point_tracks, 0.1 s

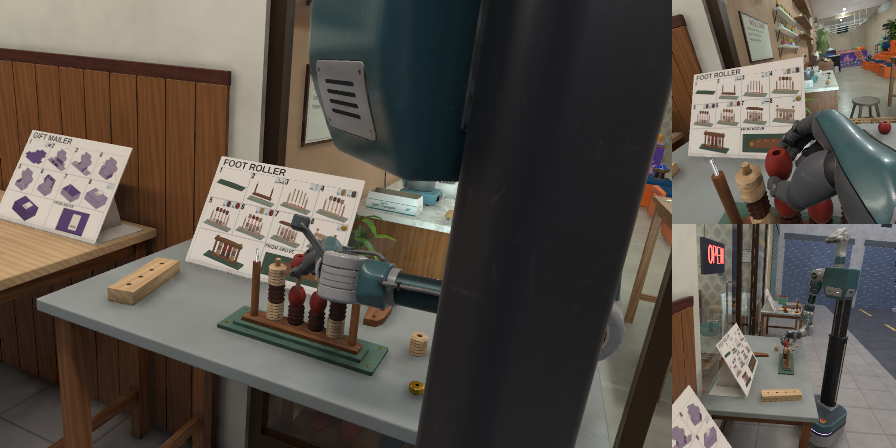R -66 79 966, -63 33 71, 51 -51 69, 28, tips 15 26 124, 21 71 125, 4 68 124, -13 65 122, -28 67 109. Base. Camera 504, 9 -96 -28
0: (340.1, 245.5, 0.882)
1: (293.3, 271.6, 0.950)
2: (307.4, 257.3, 0.983)
3: (0.015, 0.026, 0.124)
4: (0.021, 0.071, 0.125)
5: (0.004, 0.068, 0.124)
6: (-0.013, 0.065, 0.122)
7: (-0.028, 0.067, 0.109)
base: (0.000, 0.000, 0.000)

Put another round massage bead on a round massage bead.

0: (340.1, 245.4, 0.882)
1: (295.6, 269.3, 0.955)
2: (305.4, 259.5, 0.978)
3: (0.016, 0.028, 0.124)
4: (0.021, 0.068, 0.125)
5: (0.005, 0.067, 0.124)
